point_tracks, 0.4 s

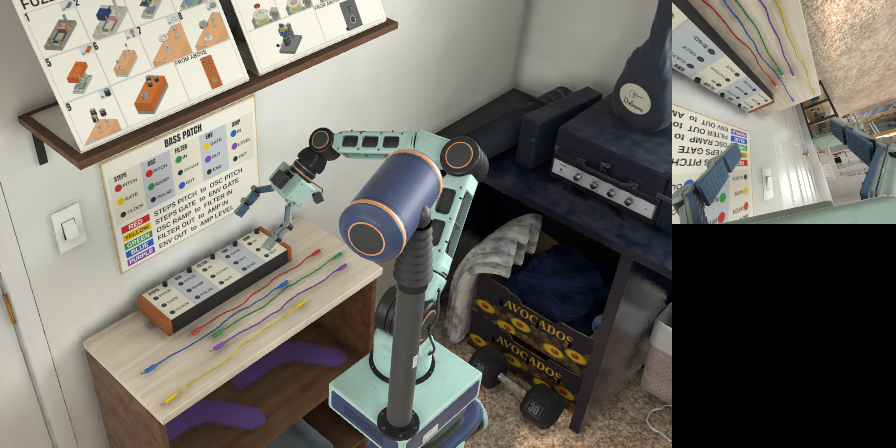R -207 18 1991, -66 75 10, 52 54 -66, 138. Base. Camera 1532, 1 -78 -62
0: (282.1, 193.4, 1.980)
1: (235.9, 213.1, 2.043)
2: (265.2, 248.6, 1.939)
base: (0.000, 0.000, 0.000)

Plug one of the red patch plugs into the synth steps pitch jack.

0: (282.6, 207.3, 2.006)
1: (236.9, 226.4, 2.070)
2: (266.0, 262.1, 1.966)
